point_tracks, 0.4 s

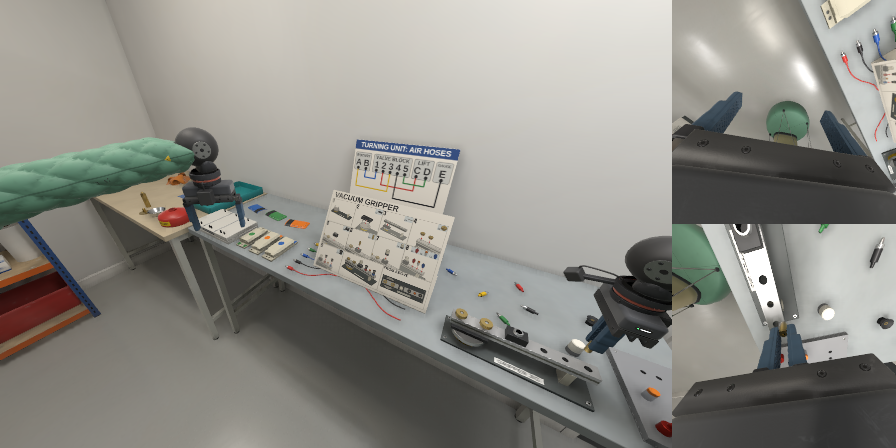R 537 244 462, 1 87 49, 54 -42 73, 11. L -328 0 633, 0 87 49, 99 -8 14, 110. Base. Camera 573, 0 -87 -50
0: (633.4, 300.7, 0.402)
1: (598.1, 347.5, 0.450)
2: (593.4, 335.6, 0.473)
10: (207.1, 182.2, 0.574)
11: (243.0, 221.2, 0.642)
12: (194.2, 224.8, 0.624)
base: (0.000, 0.000, 0.000)

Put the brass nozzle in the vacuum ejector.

0: (568.4, 281.5, 0.433)
1: (541.0, 325.4, 0.485)
2: (539.7, 318.5, 0.499)
10: (206.8, 182.3, 0.574)
11: (242.9, 221.2, 0.642)
12: (194.1, 224.9, 0.624)
